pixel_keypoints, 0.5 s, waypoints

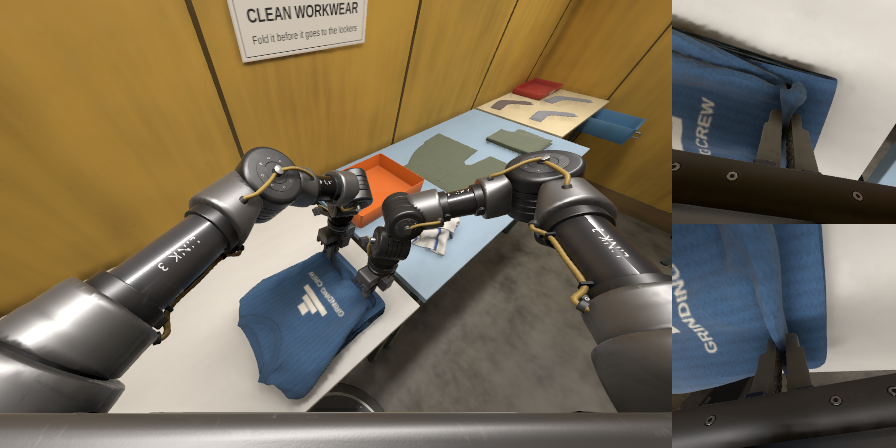R 90 200 649, -17 75 64, 77 -31 55, 7. L -14 100 739, -16 75 64, 78 -30 55, 7. Base. Head 0 48. Camera 1506, 0 -67 -74

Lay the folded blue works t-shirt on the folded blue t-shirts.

R544563504531601514535597505 L503504502500541504497544512
